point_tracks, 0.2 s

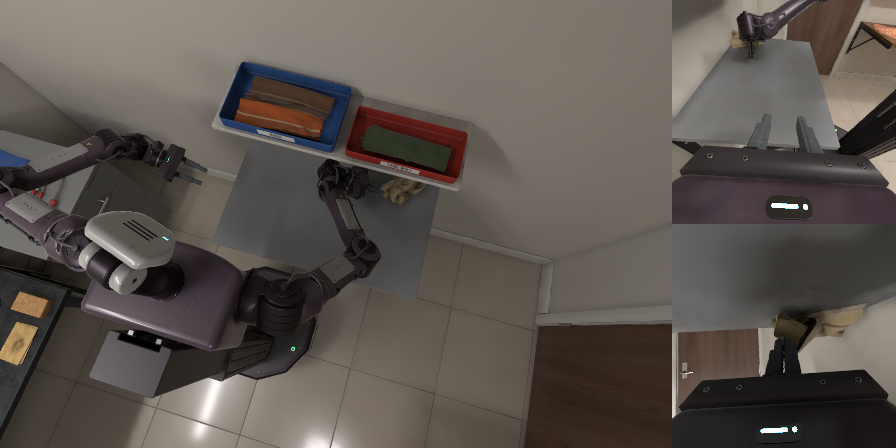R 159 -121 1303, 87 28 41, 16 -94 29, 2. L -448 -159 1200, 84 38 38, -29 92 -27, 36. Base. Camera 2041, 0 -28 -96
0: (350.8, 178.4, 1.253)
1: (378.7, 192.1, 1.299)
2: (379.5, 186.5, 1.306)
10: (162.9, 158.8, 1.155)
11: (196.7, 182.4, 1.193)
12: (203.3, 167.6, 1.208)
base: (0.000, 0.000, 0.000)

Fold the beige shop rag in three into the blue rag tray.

0: (348.5, 184.7, 1.238)
1: (377.5, 195.0, 1.288)
2: (377.4, 189.1, 1.295)
10: (162.9, 158.8, 1.154)
11: (196.7, 182.5, 1.192)
12: (203.3, 167.6, 1.208)
